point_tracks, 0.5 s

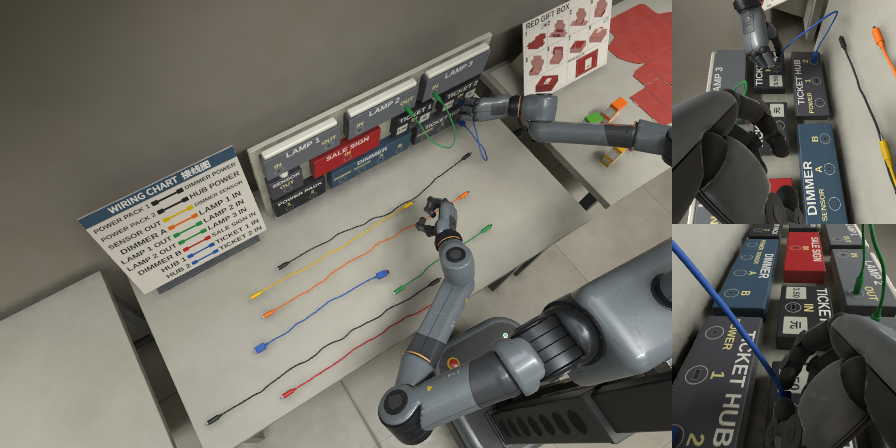R 392 -351 1423, -48 -36 80, -87 28 -40, 0, tips 19 34 106, 25 59 109, 6 44 75, -13 40 67. L 235 -31 1245, -57 -23 79, -55 82 -15, 14, tips 18 -25 107, 26 -68 109, 6 -44 75, -13 -40 66. Base. Camera 1279, 0 -43 -90
0: (493.6, 114.4, 1.327)
1: (466.5, 106.9, 1.427)
2: (461.4, 108.1, 1.419)
3: (0.019, 0.034, 0.106)
4: (0.025, 0.059, 0.109)
5: (0.006, 0.044, 0.075)
6: (-0.013, 0.040, 0.067)
10: (458.2, 221.7, 1.150)
11: (420.0, 216.6, 1.242)
12: (426.6, 206.2, 1.247)
13: (0.018, -0.025, 0.107)
14: (0.026, -0.068, 0.109)
15: (0.006, -0.044, 0.075)
16: (-0.013, -0.040, 0.066)
base: (0.000, 0.000, 0.000)

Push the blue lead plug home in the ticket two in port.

0: (492.4, 113.1, 1.328)
1: (465.7, 105.6, 1.428)
2: (460.2, 106.9, 1.419)
3: (0.014, 0.032, 0.110)
4: (0.025, 0.059, 0.108)
5: (0.006, 0.044, 0.074)
6: (-0.013, 0.040, 0.068)
10: (457.6, 221.5, 1.151)
11: (419.4, 216.5, 1.243)
12: (426.1, 205.9, 1.249)
15: (0.006, -0.044, 0.074)
16: (-0.013, -0.041, 0.066)
